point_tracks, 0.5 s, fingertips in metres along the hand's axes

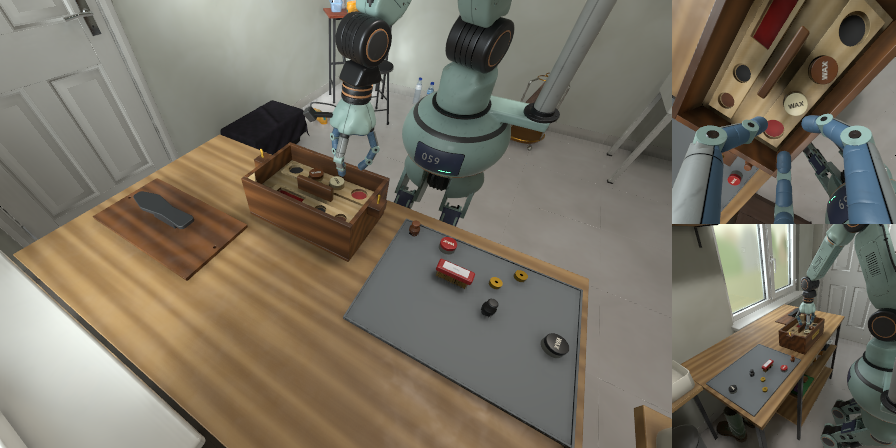R 27 -139 696, -8 72 69, 42 -60 68, 47, tips 0 -30 147, 28 16 146, -28 16 146. Base. Camera 561, 1 -69 -72
0: (353.1, 112.4, 0.613)
1: (340.8, 169.8, 0.673)
2: (352.2, 156.3, 0.718)
3 thumb: (0.000, -0.030, 0.147)
4 index: (0.028, 0.016, 0.146)
5 middle: (-0.028, 0.016, 0.146)
base: (0.000, 0.000, 0.000)

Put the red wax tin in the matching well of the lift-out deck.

0: (367.7, 116.3, 0.602)
1: (356.5, 175.4, 0.660)
2: (363.7, 159.7, 0.709)
3 thumb: (0.000, -0.033, 0.147)
5 middle: (-0.029, 0.016, 0.146)
